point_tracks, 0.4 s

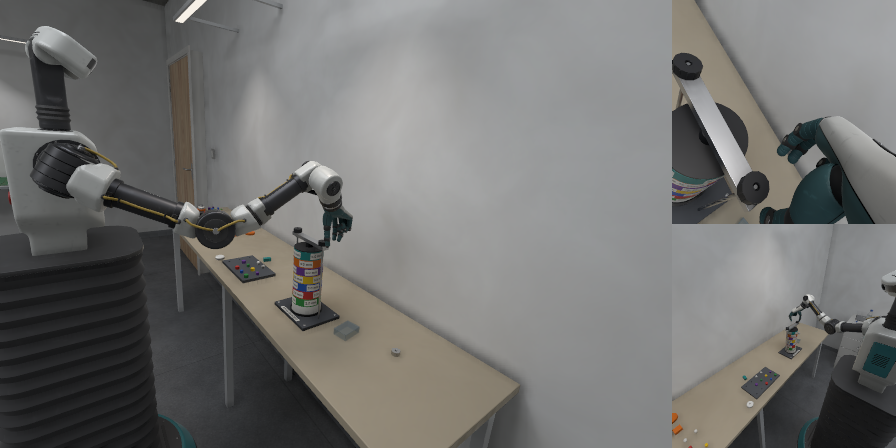R -12 51 1028, -7 96 26, 39 -21 89, 56, tips 14 12 124, 24 83 125, 6 83 125, -10 40 66, -21 39 60. Base. Camera 609, 7 -96 -26
0: (333.7, 202.2, 0.997)
1: (326.2, 242.3, 0.994)
2: (335.9, 236.1, 1.062)
3: (0.014, 0.012, 0.124)
4: (0.024, 0.083, 0.125)
5: (0.006, 0.083, 0.125)
6: (-0.010, 0.040, 0.066)
7: (-0.021, 0.039, 0.060)
base: (0.000, 0.000, 0.000)

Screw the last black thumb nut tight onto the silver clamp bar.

0: (324.5, 201.8, 0.989)
1: (316.7, 242.3, 0.985)
2: (327.3, 236.0, 1.055)
3: (0.015, 0.010, 0.125)
7: (-0.022, 0.039, 0.059)
